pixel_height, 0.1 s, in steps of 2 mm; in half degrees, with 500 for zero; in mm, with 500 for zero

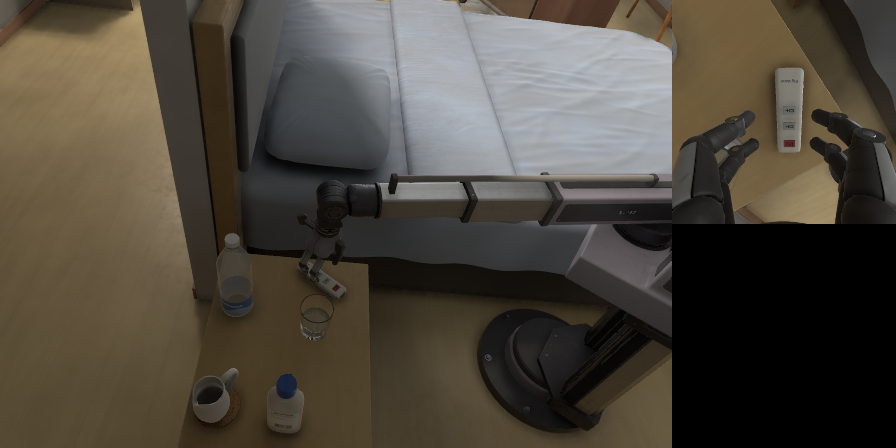R 64 1008 770, -3 100 1, 61 1 79, 62, tips 19 -39 146, 18 39 146, -18 39 146, -18 -39 146. Camera 1647, 8 74 67, 99 -10 0

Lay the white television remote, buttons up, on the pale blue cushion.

R323264320499501497501t500500500i500500500m500500500r500500500
